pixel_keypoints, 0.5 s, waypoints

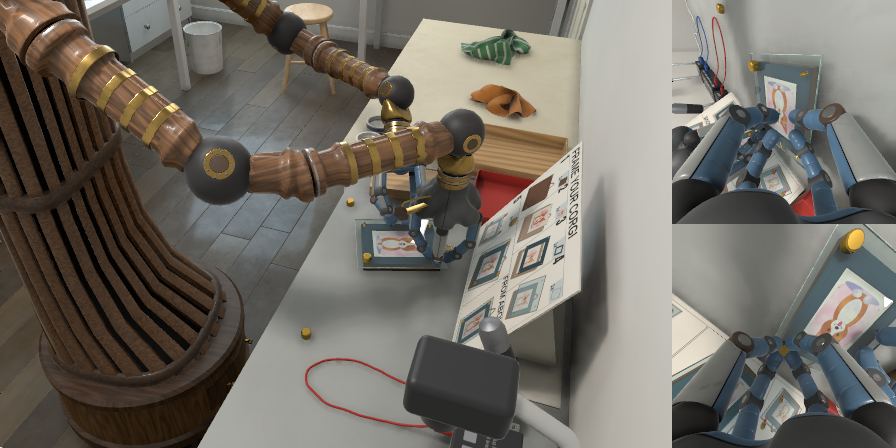R 210 60 1163, -2 77 64, 28 -61 74, 13, tips 0 -17 178, 16 0 179, 0 15 179, -16 0 178. L 138 -14 1241, 1 99 -16, -72 12 69, 27, tips 0 23 178, 23 0 179, 0 -24 178, -24 0 179. Base. Camera 822, 2 -77 -63

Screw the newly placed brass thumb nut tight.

R610474500597544509606542492t500507496i488501493m499488494r511499494 L560415504551497507572492503t500509503i500500500m500500500r478513506 B500500500
